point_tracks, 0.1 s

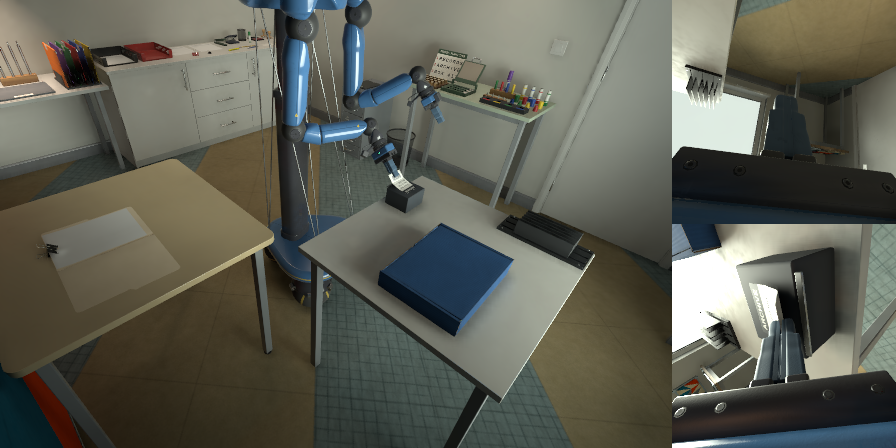R 246 -207 1525, 47 88 5, -54 24 81, 0. L 475 -473 1657, 52 82 24, 48 -51 71, 0. Base. Camera 856, 5 -80 -60
0: (380.3, 147.9, 1.519)
1: (395.4, 172.6, 1.516)
2: (392.2, 174.2, 1.533)
10: (427.4, 95.1, 1.629)
11: (440.2, 118.3, 1.664)
12: (438.9, 119.6, 1.650)
base: (0.000, 0.000, 0.000)

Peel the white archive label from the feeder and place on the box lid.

0: (382.7, 143.4, 1.500)
1: (397.9, 168.3, 1.497)
2: (394.6, 170.1, 1.514)
10: (427.4, 95.1, 1.628)
11: (440.2, 118.2, 1.664)
12: (438.9, 119.6, 1.650)
